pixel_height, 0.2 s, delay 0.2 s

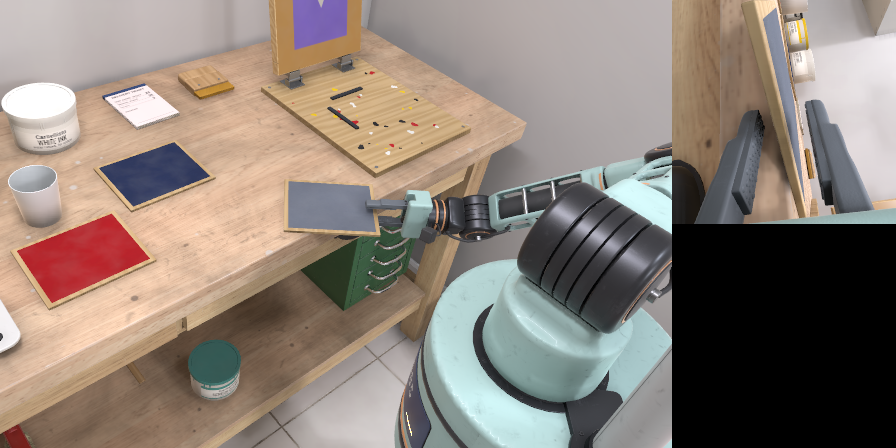R 142 751 870, -100 0 -5, 0 -100 0, 29. Camera 755, 8 67 74, 99 -12 0

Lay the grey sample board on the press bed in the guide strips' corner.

R361211003500500500471
